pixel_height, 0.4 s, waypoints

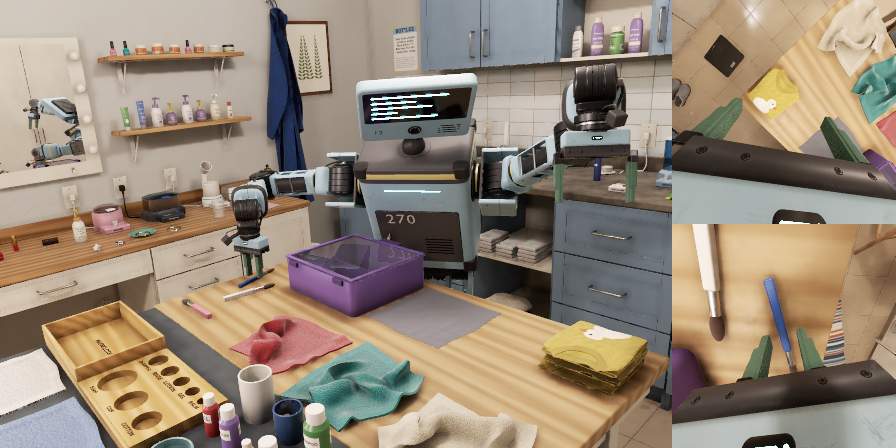R -305 593 1588, 0 100 0, -83 0 56, 35. L 467 254 964, -6 97 -24, -97 0 25, 110. Base. Camera 619, -2 27 96, 100 7 0

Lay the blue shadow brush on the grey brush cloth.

R254276009 L593195365 B500500500
